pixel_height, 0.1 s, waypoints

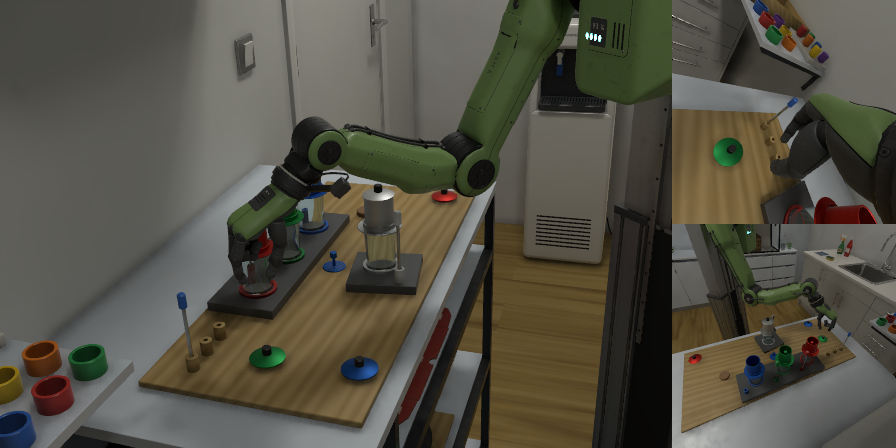R -159 568 1053, -12 99 6, -89 -8 -46, 17, tips 15 25 125, 16 69 126, 7 44 74, -10 40 66. Base. Camera 709, -3 42 91, 100 6 0

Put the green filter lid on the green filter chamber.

R261316086498488502500t500500500i500500500m500500500r500500499 B500500500
